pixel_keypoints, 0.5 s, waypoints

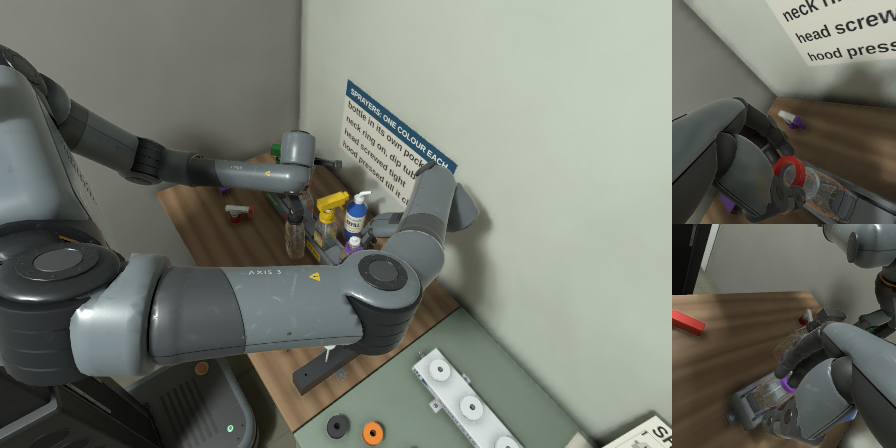R 101 68 849, -9 64 76, -91 -37 20, 36, tips 17 21 124, 26 73 124, 6 73 124, -15 73 121. L -84 -124 1015, -9 61 78, 2 79 -61, 33, tips 17 -21 123, 26 -69 124, 6 -72 124, -14 -65 121. Base. Camera 907, 9 -64 -77

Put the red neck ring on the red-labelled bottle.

R553492500555551499531535500t500500500i500500500m500500500r500500500 L471382508469441510470426502t501486497i499507498m500506498r500500500 B500500500
